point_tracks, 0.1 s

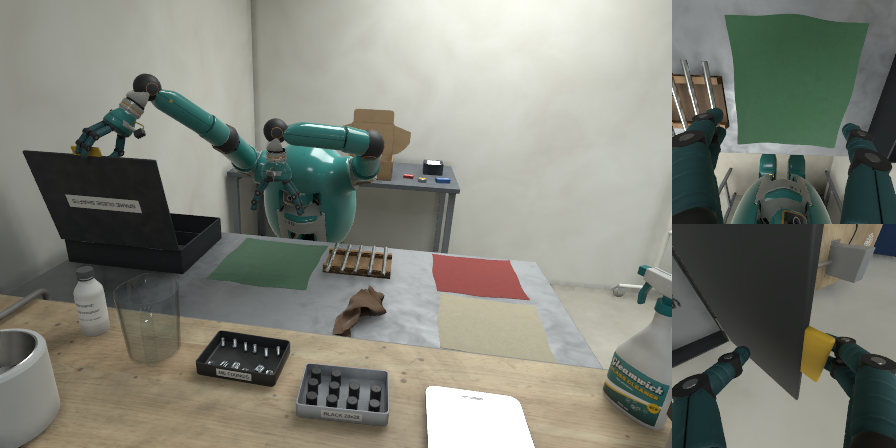R -639 -177 1145, -53 83 -14, -12 -24 -96, 74, tips 0 -47 146, 12 45 147, -12 42 146. L -182 -50 1333, -3 93 36, -99 -9 15, 126, tips 0 75 145, 12 -74 147, -12 -74 147. Base. Camera 621, 3 -93 -36
0: (121.1, 120.1, 1.162)
1: (105.1, 162.9, 1.190)
2: (81.8, 149.3, 1.100)
3: (0.000, -0.047, 0.146)
4: (0.012, 0.045, 0.147)
5: (-0.012, 0.042, 0.146)
10: (275.5, 168.7, 1.290)
11: (253.4, 204.7, 1.344)
12: (299.1, 208.8, 1.323)
13: (0.000, 0.075, 0.145)
14: (0.012, -0.074, 0.147)
15: (-0.012, -0.074, 0.147)
base: (0.000, 0.000, 0.000)

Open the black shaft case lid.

0: (121.1, 120.1, 1.162)
1: (105.7, 163.3, 1.193)
2: (81.1, 148.9, 1.097)
3: (0.000, -0.051, 0.146)
4: (0.012, 0.050, 0.147)
5: (-0.012, 0.046, 0.146)
